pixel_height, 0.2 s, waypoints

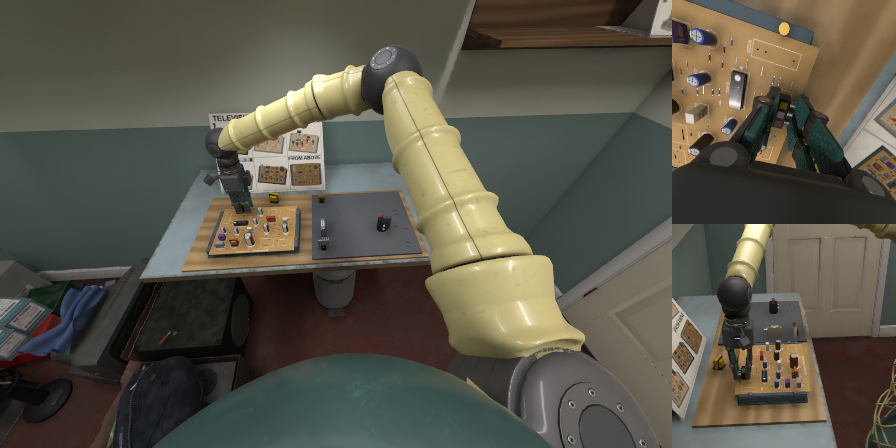R -321 564 636, 0 100 -1, -7 1 100, 21. Camera 628, 0 72 70, 100 0 0

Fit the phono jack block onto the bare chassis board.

R243206058500500500479
